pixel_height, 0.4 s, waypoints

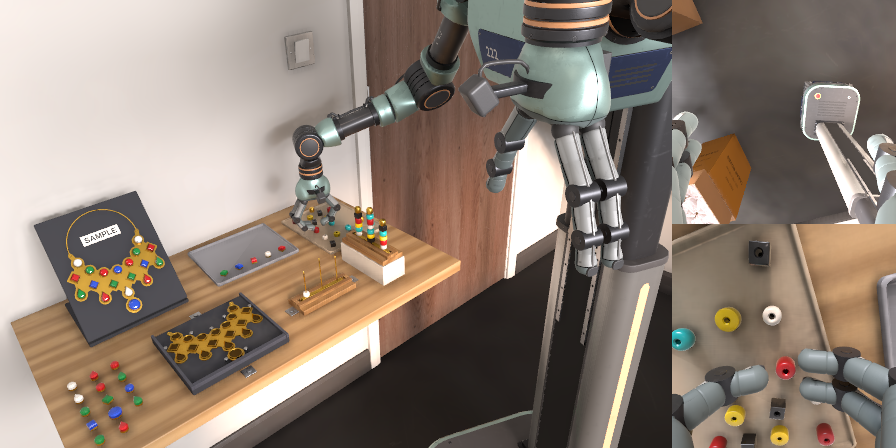R -104 716 1254, 0 100 0, -93 0 -38, 20, tips 0 -19 129, 12 18 130, -12 18 131. L 163 244 428, 0 100 0, -29 0 96, 126, tips 0 75 145, 12 -74 147, -12 -74 147. Base. Camera 739, -4 49 87, 100 8 0

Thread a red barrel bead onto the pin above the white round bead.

R316231008500500500499t500500500i500500500m500500500 L541210496 B500500500
